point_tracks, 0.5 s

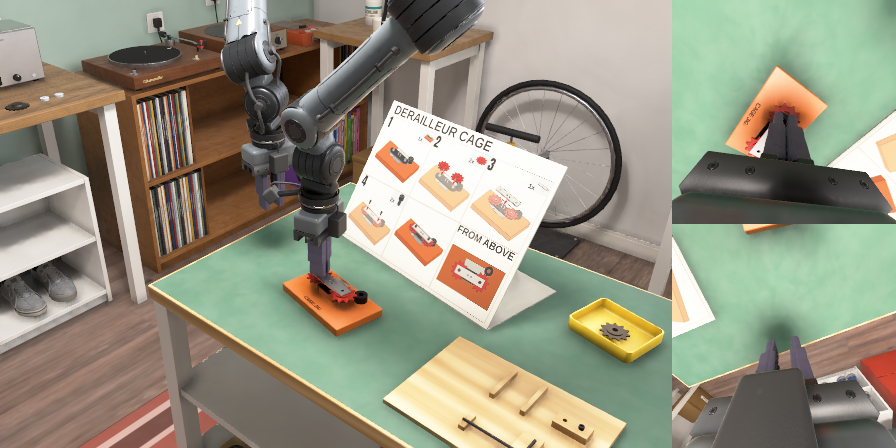R -129 -47 1304, -1 87 49, -81 28 -52, 20. L -29 76 1173, 0 87 49, 47 -43 77, 6. Base. Camera 1539, 0 -87 -49
0: (267.5, 143.4, 1.245)
1: (278.8, 196.9, 1.314)
2: (261.4, 202.2, 1.293)
10: (318.2, 206.4, 1.114)
11: (322.4, 262.2, 1.183)
12: (315.3, 269.2, 1.163)
base: (0.000, 0.000, 0.000)

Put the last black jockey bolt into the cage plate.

0: (267.6, 143.5, 1.245)
1: (278.8, 197.0, 1.314)
2: (261.4, 202.4, 1.293)
10: (318.2, 205.2, 1.113)
11: (323.7, 259.9, 1.185)
12: (313.8, 269.6, 1.157)
